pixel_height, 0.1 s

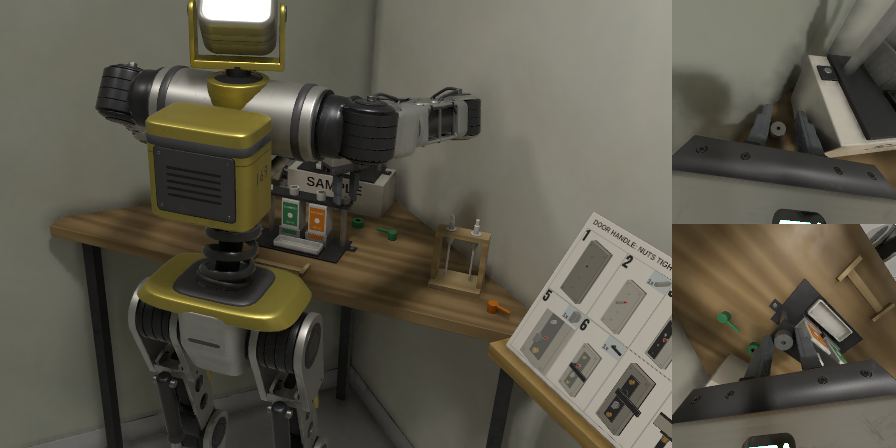R 54 715 1547, 0 100 0, -83 0 -55, 32. L -108 797 1857, 48 51 71, 83 0 -56, 32. Base. Camera 848, 2 45 89, 100 -5 0

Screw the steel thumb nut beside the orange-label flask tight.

R344196133500446500500 L282174052 B500500500
